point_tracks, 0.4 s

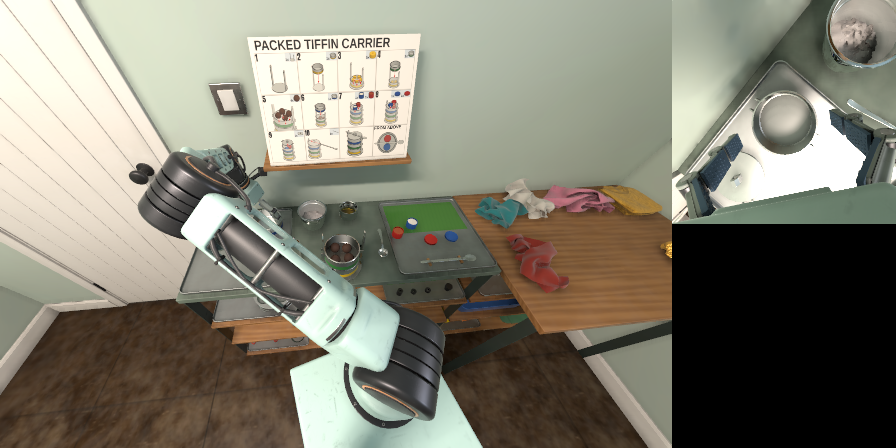R -273 -35 848, 12 49 86, 87 36 -33, 138. Base. Head -20 48. Camera 688, 0 -67 -74
0: (248.5, 194.7, 0.745)
1: (247.4, 206.8, 0.874)
2: (279.4, 221.2, 0.822)
base: (0.000, 0.000, 0.000)
head: (-0.349, 0.839)

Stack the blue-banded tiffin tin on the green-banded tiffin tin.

0: (251.8, 203.6, 0.777)
1: (250.3, 213.9, 0.907)
2: (281.2, 228.4, 0.854)
